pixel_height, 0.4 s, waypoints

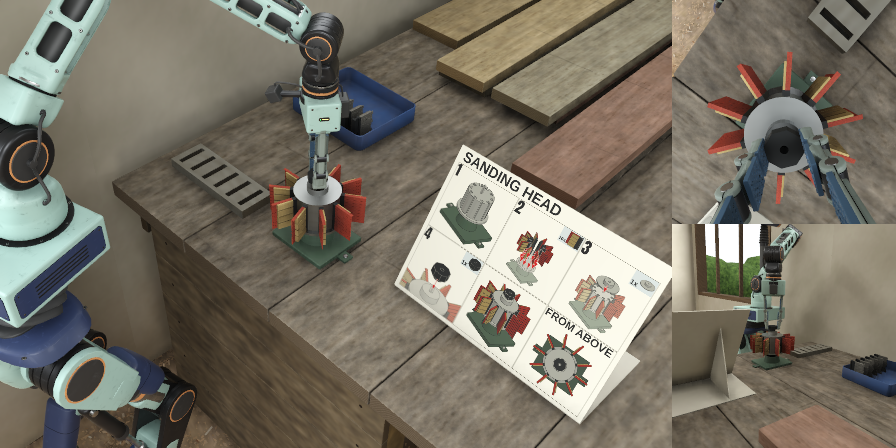R -8 929 1156, -1 100 1, -18 -1 98, 36. Base. Camera 1105, 2 68 74, 100 -3 0

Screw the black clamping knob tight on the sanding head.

R317170176500503500490 B500500500
